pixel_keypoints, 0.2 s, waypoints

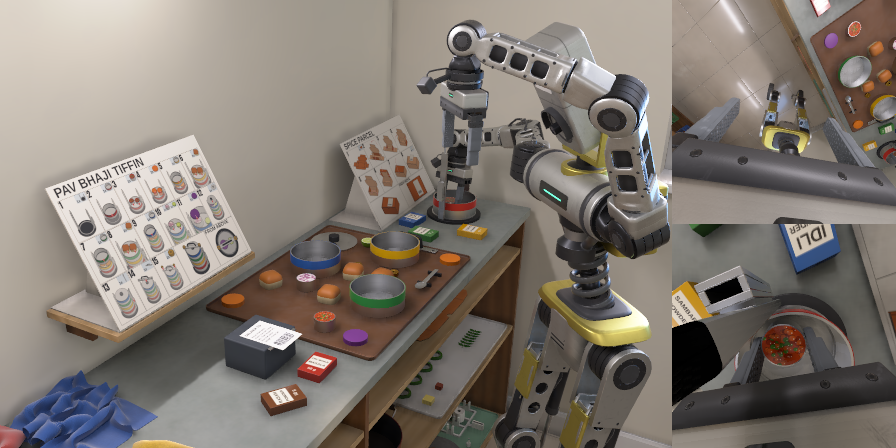R 370 -71 2447, -12 96 27, -69 -27 67, 51. L 236 -142 1437, 0 92 38, -25 -37 89, 110. Base. Camera 928, 0 -92 -38

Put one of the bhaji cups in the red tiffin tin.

R618418502618475503604468501 L626295500 B500500500
